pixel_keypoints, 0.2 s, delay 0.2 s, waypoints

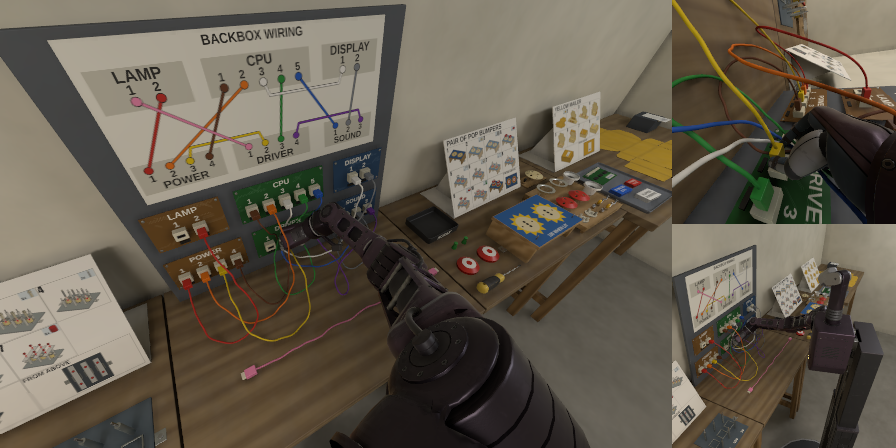R -145 64 823, -37 21 90, -84 34 -42, 6, tips 14 26 104, 13 52 105, 5 38 53, -9 36 47, -18 35 43. Base. Head -47 43. Camera 1577, 0 -73 -68

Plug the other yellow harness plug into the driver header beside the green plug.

R462523506454528504448530509t503533484i507468482m500500500r500500500l500500500 B500500500 E499500
